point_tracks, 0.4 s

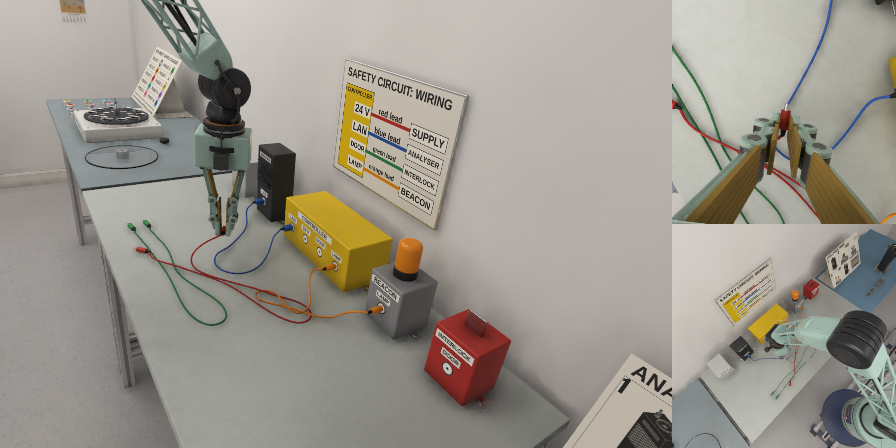R -277 2 1106, -12 87 47, 99 6 14, 12. Base. Camera 626, 11 -88 -46
0: (222.9, 179.3, 1.050)
1: (216.1, 223.6, 1.104)
2: (229.2, 224.4, 1.109)
base: (0.000, 0.000, 0.000)

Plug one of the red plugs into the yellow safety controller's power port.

0: (239.6, 181.3, 1.051)
1: (235.2, 225.3, 1.108)
2: (242.9, 226.9, 1.105)
